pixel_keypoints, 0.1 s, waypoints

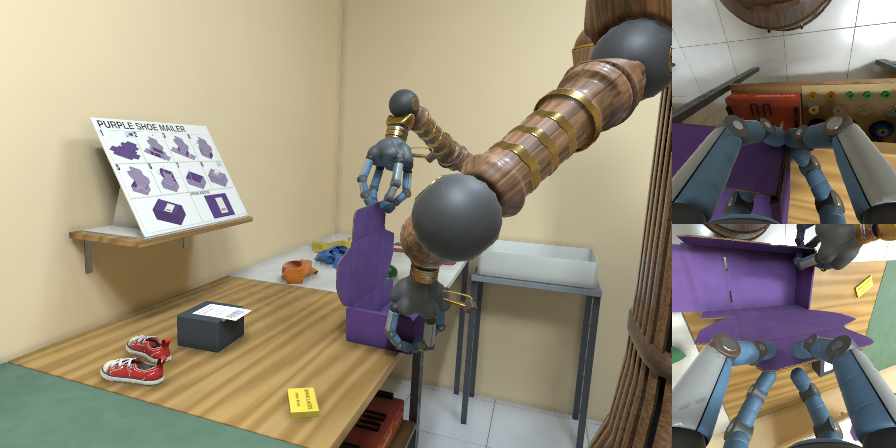R 115 -53 1312, -24 96 -13, -90 -27 -33, 34, tips 0 -28 179, 28 0 178, 0 26 178, -28 0 178. L 175 278 1140, -7 92 40, 29 40 -87, 10, tips 0 12 168, 11 1 168, 3 -17 171, -15 6 169. Base. Camera 471, 3 -99 -16

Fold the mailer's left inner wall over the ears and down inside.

R554396497553465498533454496t500500500i500500500m499500500r500500500 L582613500576683504573675496t500497498i486498490m497517488r517495490 B500500500
